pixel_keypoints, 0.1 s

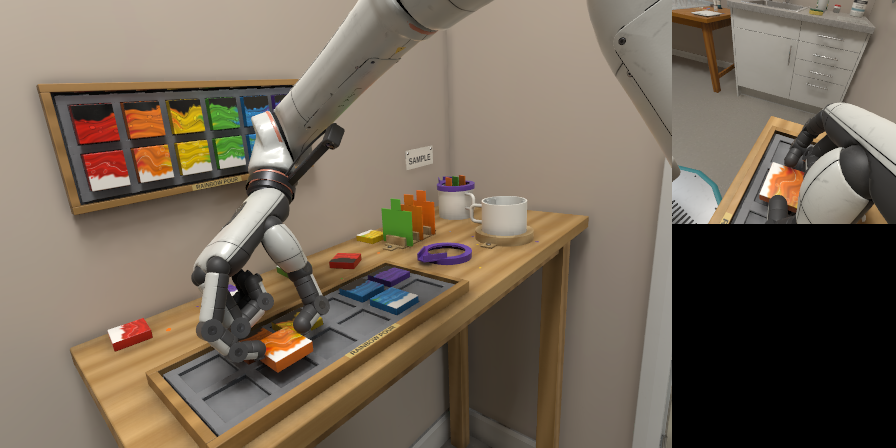R -60 139 449, 40 91 -9, -72 25 -64, 26, tips 24 33 155, 24 97 157, 9 64 89, -14 61 79, -31 60 72. Base. Camera 280, -10 -96 -26

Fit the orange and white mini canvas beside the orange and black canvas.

R408551479460688486438708509t500506498i501494498m500500500r500500500l501500500
